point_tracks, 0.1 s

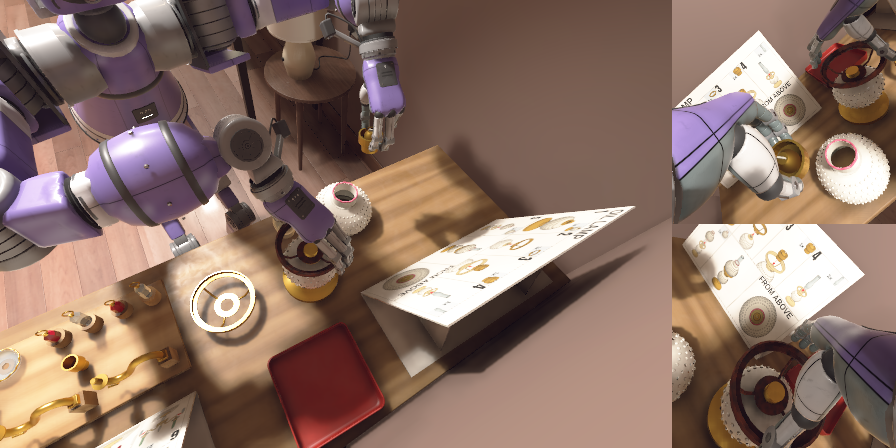R -43 28 573, -7 52 85, 85 48 -22, 96, tips 15 -29 113, 21 122 114, 4 121 116, -12 123 111. L 71 -178 627, -7 52 85, -33 -82 47, 42, tips 15 -17 124, 24 -75 125, 7 -75 125, -11 -43 56. Camera 672, 7 -52 -85
0: (311.5, 200.7, 0.471)
1: (285.3, 223.4, 0.586)
2: (338.3, 254.4, 0.561)
3: (0.015, -0.029, 0.113)
4: (0.021, 0.122, 0.114)
5: (0.004, 0.121, 0.116)
6: (-0.012, 0.123, 0.111)
10: (382.0, 79.5, 0.525)
11: (364.5, 123.7, 0.642)
12: (376.5, 145.0, 0.612)
13: (0.015, -0.017, 0.124)
14: (0.024, -0.075, 0.125)
15: (0.007, -0.075, 0.125)
16: (-0.011, -0.043, 0.056)

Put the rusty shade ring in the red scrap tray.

0: (311.3, 202.0, 0.474)
1: (285.4, 224.4, 0.590)
2: (338.1, 255.1, 0.564)
3: (0.015, -0.027, 0.114)
4: (0.021, 0.117, 0.118)
5: (0.004, 0.116, 0.120)
6: (-0.012, 0.117, 0.115)
10: (381.9, 79.3, 0.524)
11: (365.7, 125.9, 0.638)
12: (374.9, 142.2, 0.615)
13: (0.017, -0.037, 0.120)
14: (0.023, -0.063, 0.123)
15: (0.007, -0.065, 0.123)
